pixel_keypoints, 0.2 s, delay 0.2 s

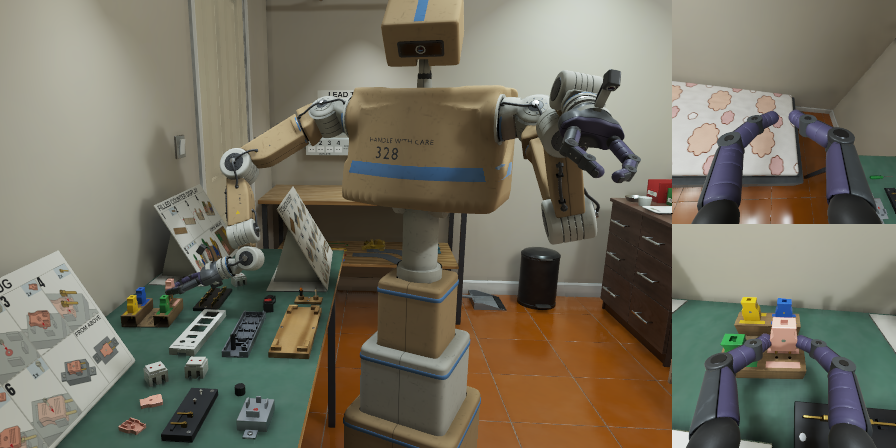R -453 179 1423, -93 36 11, 3 -24 97, 25, tips 0 -21 145, 0 20 146. L 360 -70 679, -18 64 -75, -97 -23 3, 11, tips 0 14 146, 0 -14 146. Base. Camera 587, 0 -97 -24

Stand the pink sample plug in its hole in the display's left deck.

R376573501336598506339592496t500520492i500469485 L750354500754416500781425500t500500500i500500500
